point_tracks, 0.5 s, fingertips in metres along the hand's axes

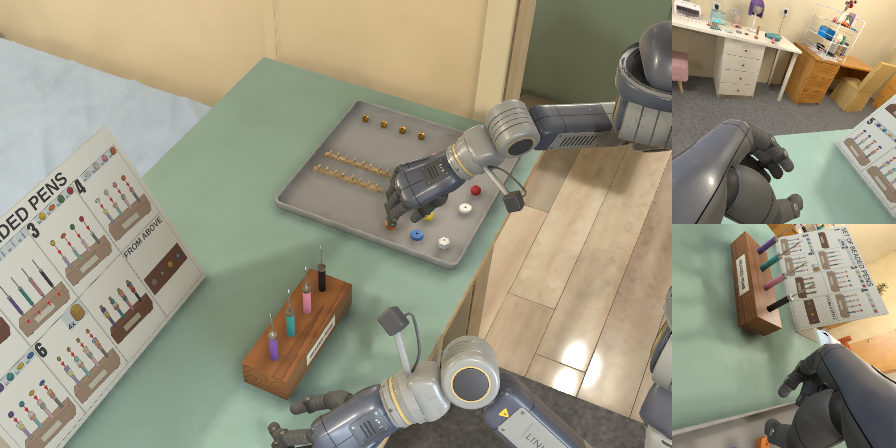R 113 -8 1478, -26 48 84, -90 19 -39, 14, tips 15 26 124, 15 67 125, 7 43 74, -10 41 66, -21 39 59. L -57 242 1114, -68 9 73, 56 -58 59, 25, tips 15 -27 124, 21 -66 125, 4 -67 125, -12 -67 122, -27 -69 109. Base. Camera 1111, 0 -72 -70
0: (429.7, 179.6, 1.378)
1: (413.0, 215.9, 1.485)
2: (394.7, 219.9, 1.471)
3 thumb: (0.015, 0.026, 0.124)
4 index: (0.015, 0.067, 0.125)
5 middle: (0.007, 0.043, 0.074)
6 ring: (-0.010, 0.041, 0.066)
7 little: (-0.021, 0.039, 0.059)
10: (356.4, 426.5, 1.027)
11: (298.9, 406.6, 1.128)
12: (277.6, 432.3, 1.101)
13 thumb: (0.015, -0.027, 0.124)
14 index: (0.021, -0.066, 0.125)
15 middle: (0.004, -0.067, 0.125)
16 ring: (-0.012, -0.067, 0.122)
17 little: (-0.027, -0.069, 0.109)
base: (0.000, 0.000, 0.000)

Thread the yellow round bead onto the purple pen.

0: (433.5, 156.6, 1.441)
1: (431.7, 205.4, 1.535)
2: (412.0, 206.0, 1.530)
4 index: (0.015, 0.068, 0.125)
5 middle: (0.006, 0.043, 0.074)
10: (356.3, 426.3, 1.027)
11: (298.9, 406.4, 1.128)
12: (277.5, 432.4, 1.101)
14 index: (0.021, -0.067, 0.125)
